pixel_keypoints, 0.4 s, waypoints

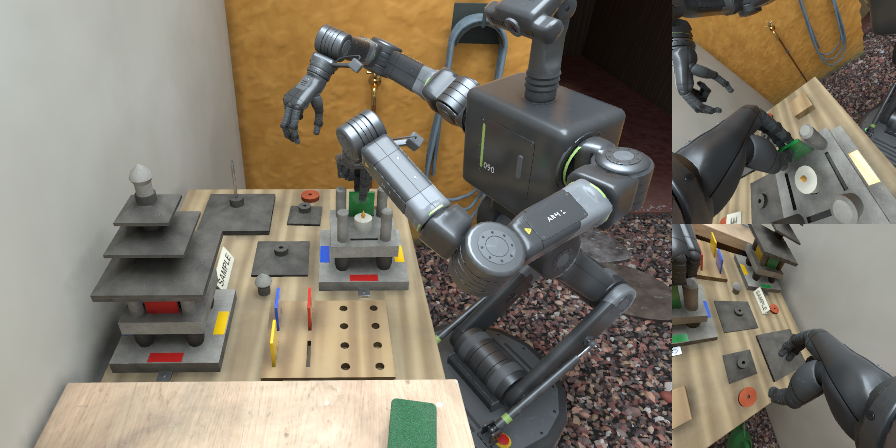R -75 -222 1219, 0 83 56, -76 37 -54, 51, tips 15 13 124, 24 79 125, 6 80 125, -10 40 66, -22 39 59. L 57 -67 1082, 1 80 61, 4 61 -79, 1, tips 15 -36 124, 24 -51 126, 6 -52 125, -10 -42 56, -22 -42 51. Base. Camera 700, 0 -83 -56

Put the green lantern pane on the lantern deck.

R467293500t500500500i500500500m500500500r500500500l500500500 L526382502525457504524452499t502485494i498509496m499507496r500500501l500500500 B500500500
